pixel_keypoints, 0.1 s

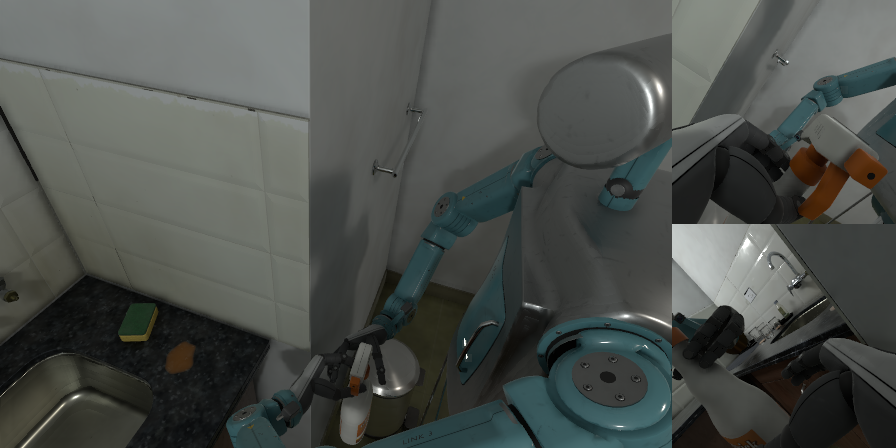R 49 340 869, -8 71 -70, -100 -7 3, 91, tips 15 -6 124, 21 99 126, 4 101 125. L 44 300 764, 97 15 20, 6 64 -77, 24, tips 15 -26 124, 21 -64 125, 4 -67 125. Camera 1692, 4 -78 -63

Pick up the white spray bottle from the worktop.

R522670478544748476497742477t500504500i500497500m500497500 L461720499523737506520716492t505472490i499516493m501509497
